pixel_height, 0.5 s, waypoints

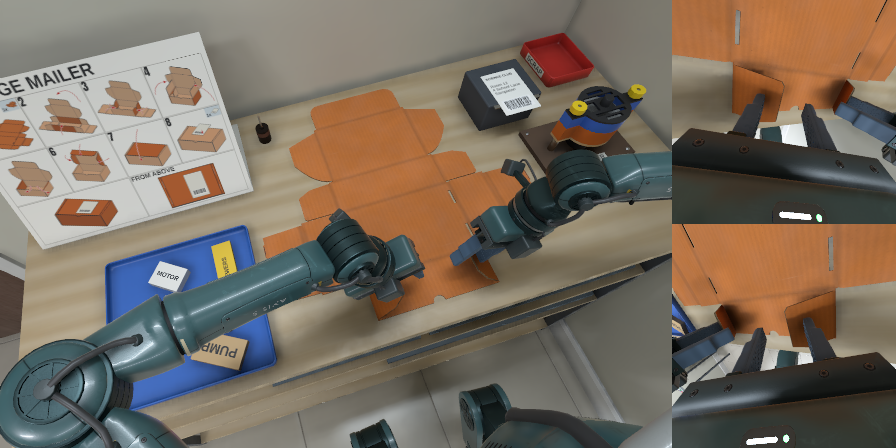R 197 616 261, -42 90 -10, 86 43 26, 50. L 78 616 222, 41 90 15, 86 -44 27, 50. Base. Camera 678, -4 88 47, 100 5 0

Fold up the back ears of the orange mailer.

R483220062511500468500 L361258063490501532500 B500500500
